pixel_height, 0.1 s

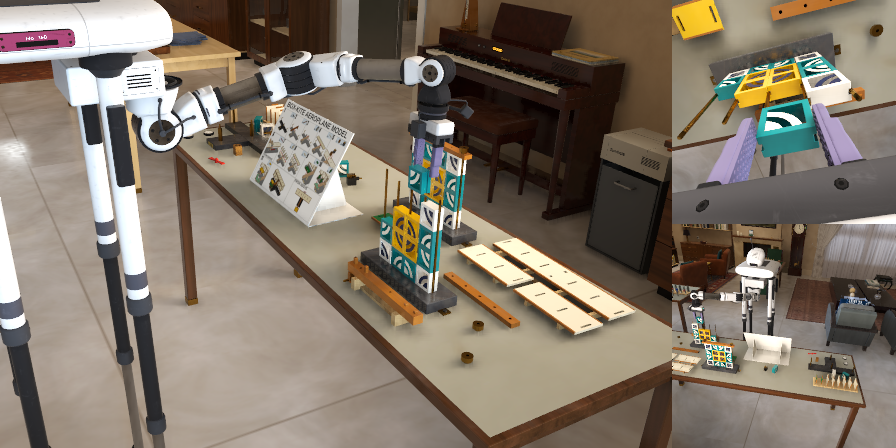R 218 568 1521, -4 100 -3, 48 0 -88, 53. Base. Camera 883, 1 43 90, 100 -2 0

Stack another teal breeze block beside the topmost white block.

R425169310500500500490
